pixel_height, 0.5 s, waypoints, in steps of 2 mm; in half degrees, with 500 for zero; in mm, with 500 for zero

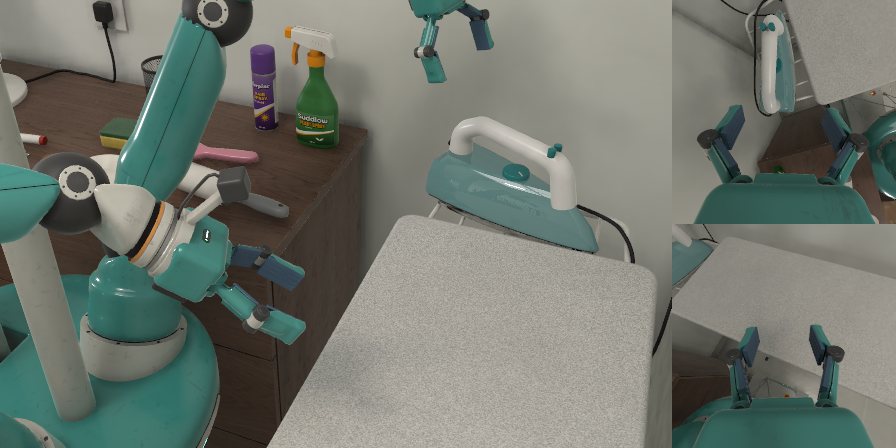R -46 501 555, 81 59 4, 4 1 -100, 65. L 178 440 983, 36 92 -16, -70 16 -70, 96. Camera 1544, 0 59 81, 100 0 0

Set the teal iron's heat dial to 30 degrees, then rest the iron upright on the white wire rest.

R289301521 L457061554500500501501
